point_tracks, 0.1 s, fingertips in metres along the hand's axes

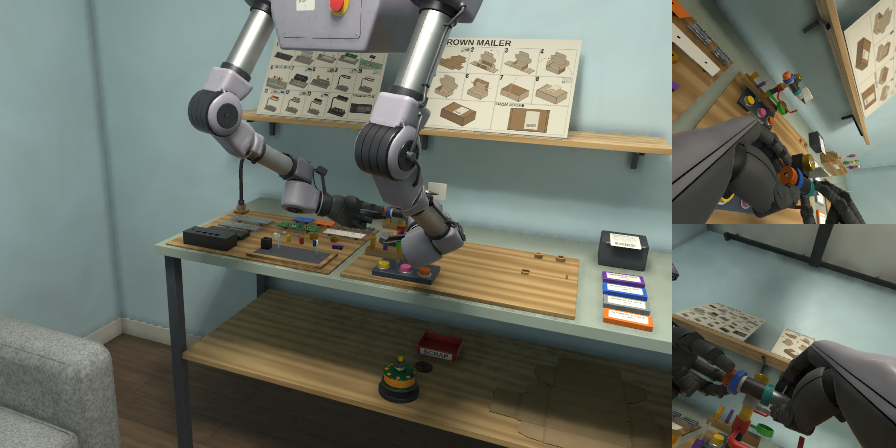R 196 -21 1457, 2 15 99, 23 -96 14, 12, tips 15 33 124, 22 61 125, 5 60 125, -12 43 56, -28 41 51. L 118 -35 1494, 91 14 -38, -35 -17 -92, 26, tips 15 -26 124, 22 -67 125, 5 -67 126, -12 -42 56, -28 -39 52. Base. Camera 1377, 2 -95 -30
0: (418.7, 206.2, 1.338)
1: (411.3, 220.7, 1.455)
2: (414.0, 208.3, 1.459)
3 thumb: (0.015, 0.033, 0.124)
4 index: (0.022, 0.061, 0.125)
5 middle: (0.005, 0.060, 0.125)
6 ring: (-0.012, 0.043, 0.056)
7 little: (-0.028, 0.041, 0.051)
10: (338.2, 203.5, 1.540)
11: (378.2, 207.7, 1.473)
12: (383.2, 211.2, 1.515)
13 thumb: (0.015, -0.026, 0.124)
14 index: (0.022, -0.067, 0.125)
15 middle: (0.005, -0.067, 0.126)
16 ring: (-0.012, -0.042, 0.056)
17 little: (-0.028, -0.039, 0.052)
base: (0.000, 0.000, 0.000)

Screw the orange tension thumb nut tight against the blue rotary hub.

0: (418.6, 206.2, 1.338)
1: (411.7, 218.3, 1.456)
2: (413.4, 210.7, 1.458)
3 thumb: (0.016, 0.043, 0.121)
4 index: (0.022, 0.055, 0.124)
5 middle: (0.005, 0.053, 0.122)
6 ring: (-0.012, 0.043, 0.055)
10: (338.2, 203.5, 1.540)
11: (378.9, 205.2, 1.475)
12: (382.8, 213.8, 1.516)
13 thumb: (0.015, -0.025, 0.124)
14 index: (0.022, -0.068, 0.125)
15 middle: (0.005, -0.068, 0.126)
16 ring: (-0.012, -0.041, 0.061)
17 little: (-0.028, -0.038, 0.056)
